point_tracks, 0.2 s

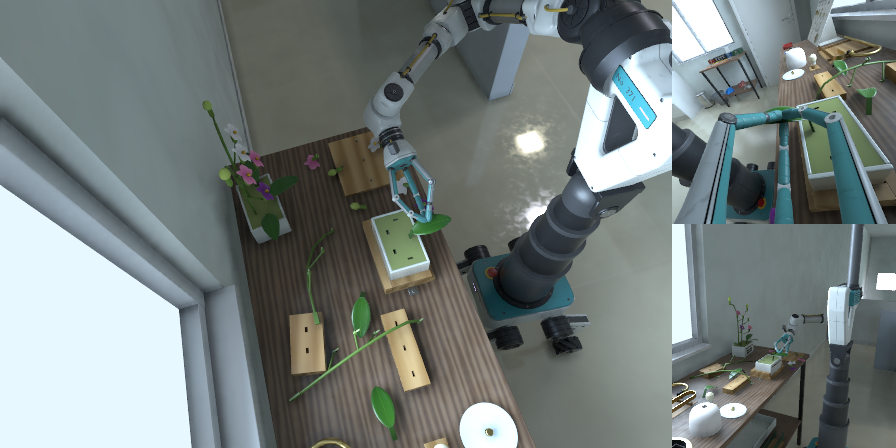R 215 -12 1054, 35 92 -18, -63 37 68, 2, tips 0 -7 198, 5 -2 196, -10 5 198. Base. Camera 1079, -10 -46 -88
0: (405.5, 173.2, 1.075)
1: (427.9, 216.3, 1.046)
2: (420.8, 219.9, 1.062)
3: (0.000, -0.007, 0.198)
4: (0.005, -0.002, 0.196)
5: (-0.010, 0.005, 0.198)
base: (0.000, 0.000, 0.000)

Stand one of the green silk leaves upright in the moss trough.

0: (405.8, 176.4, 1.085)
1: (440.4, 213.6, 1.032)
2: (409.0, 228.2, 1.099)
3: (0.000, 0.036, 0.173)
4: (-0.044, -0.025, 0.161)
5: (0.043, -0.024, 0.160)
